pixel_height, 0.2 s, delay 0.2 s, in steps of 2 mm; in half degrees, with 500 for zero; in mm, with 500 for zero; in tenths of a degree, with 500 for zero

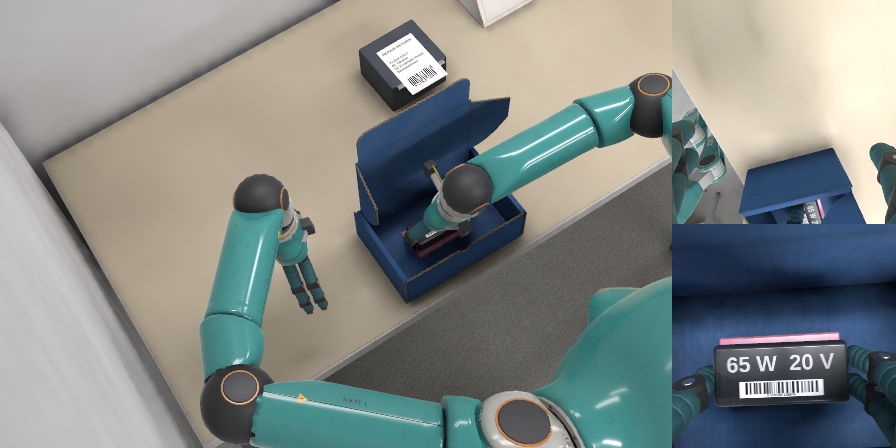R 45 1477 784, -15 95 27, 87 0 50, 93, tips 0 -57 146, 12 53 147, -12 52 147. L -167 1383 680, 14 99 8, -20 -5 98, 126, tips 0 75 145, 12 -74 146, -12 -74 147. Base. Camera 2315, -8 88 47, 100 9 0

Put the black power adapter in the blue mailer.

R439224420500500500515t500491500i500509500m500509500 L305260466t500501500i500500500m500500500 B500500500
